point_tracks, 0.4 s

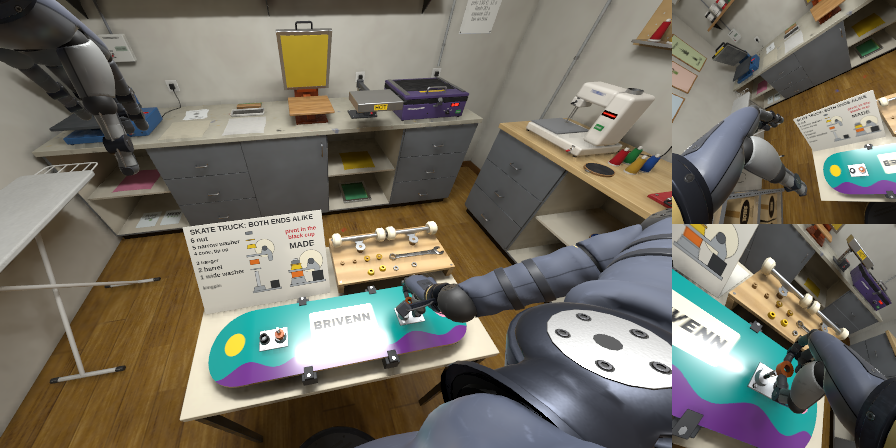R 208 226 687, 0 72 70, -18 -69 70, 10, tips 18 29 107, 18 63 108, 7 45 62, -10 42 56, -22 42 51. L -236 -97 278, 0 72 70, 46 62 -64, 96, tips 15 12 123, 21 -106 124, 4 -106 125, -13 -107 122, -28 -104 102. Base. Camera 1629, 0 -72 -70
0: (418.1, 279.1, 0.603)
1: (410.2, 307.3, 0.677)
2: (406.1, 297.7, 0.698)
3: (0.018, 0.029, 0.107)
4: (0.018, 0.063, 0.108)
5: (0.007, 0.045, 0.062)
6: (-0.010, 0.042, 0.056)
7: (-0.022, 0.042, 0.051)
10: (41.7, -4.7, 0.194)
11: (125.8, 161.7, 0.241)
12: (133.7, 120.9, 0.315)
13: (0.015, 0.012, 0.123)
14: (0.021, -0.106, 0.124)
15: (0.004, -0.106, 0.125)
16: (-0.013, -0.107, 0.122)
17: (-0.028, -0.104, 0.102)
base: (0.000, 0.000, 0.000)

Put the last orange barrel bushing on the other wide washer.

0: (416.4, 282.8, 0.616)
1: (408.2, 308.5, 0.693)
2: (405.5, 302.1, 0.707)
3: (0.017, 0.033, 0.104)
4: (0.019, 0.057, 0.105)
7: (-0.021, 0.042, 0.051)
10: (42.4, -4.3, 0.195)
11: (126.1, 161.5, 0.242)
12: (134.0, 121.0, 0.315)
